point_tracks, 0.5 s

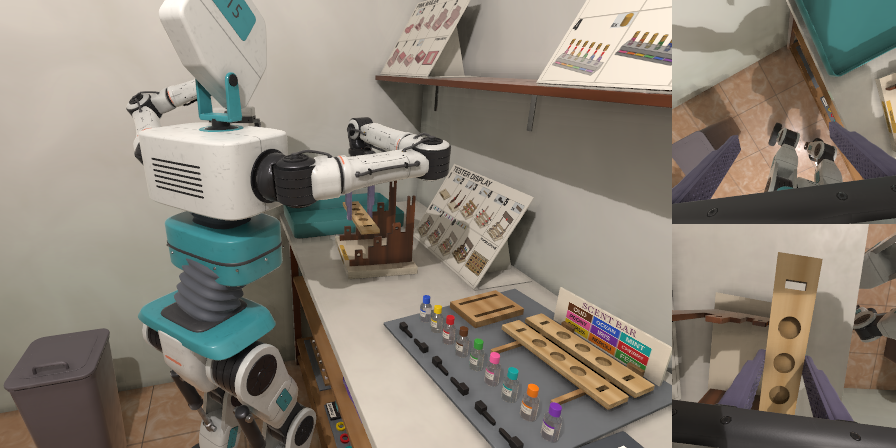R 72 -27 1268, 0 94 35, -99 6 -16, 52. L -325 -217 1384, 1 93 36, 100 2 -8, 128. Base. Camera 1407, -1 -93 -36
0: (359.1, 175.4, 1.227)
1: (369.9, 213.3, 1.274)
2: (347.0, 214.7, 1.262)
10: (233.6, 120.8, 1.340)
11: (259.2, 157.8, 1.378)
12: (215.6, 157.6, 1.389)
base: (0.000, 0.000, 0.000)

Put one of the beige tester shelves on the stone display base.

0: (350.0, 194.3, 1.304)
1: (359.3, 229.2, 1.351)
2: (340.5, 230.4, 1.343)
10: (233.6, 120.9, 1.341)
11: (259.1, 157.8, 1.378)
12: (215.5, 157.7, 1.389)
